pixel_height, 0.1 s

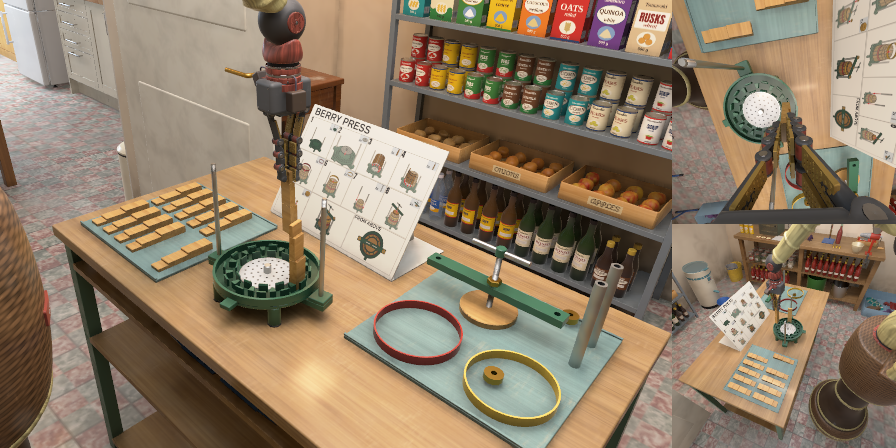R -78 430 986, 3 100 -3, 76 0 65, 7. Base. Camera 678, 2 48 88, 100 -4 0

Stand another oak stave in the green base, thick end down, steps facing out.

R295181240499552499493
